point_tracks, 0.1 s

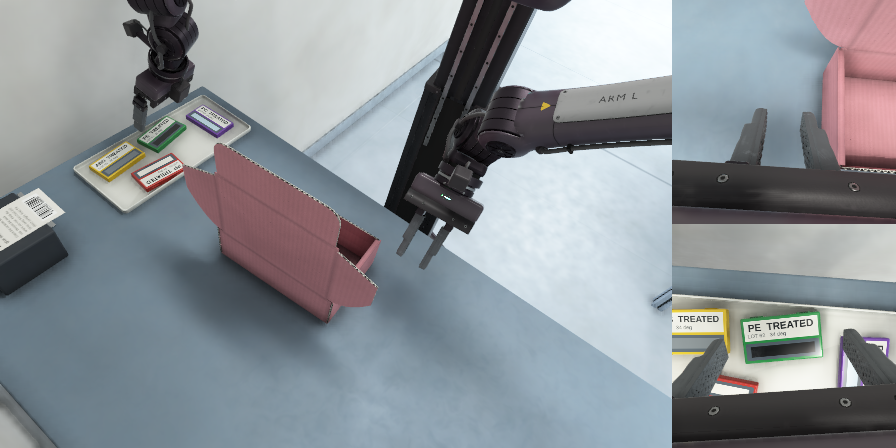R -363 -236 943, -42 41 81, 47 -67 58, 105. L 125 49 734, -45 86 25, -83 -50 24, 30. Base. Camera 732, 13 -59 -79
0: (166.0, 69.0, 0.846)
1: (136.9, 125.0, 0.907)
2: (179.0, 93.4, 0.979)
10: (451.2, 188.0, 0.704)
11: (399.7, 245.8, 0.740)
12: (427.0, 261.9, 0.728)
base: (0.000, 0.000, 0.000)

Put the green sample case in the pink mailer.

0: (167.1, 73.4, 0.853)
1: (138.3, 128.9, 0.913)
2: (179.7, 97.0, 0.986)
10: (451.4, 188.1, 0.704)
11: (399.8, 245.9, 0.740)
12: (427.1, 262.0, 0.728)
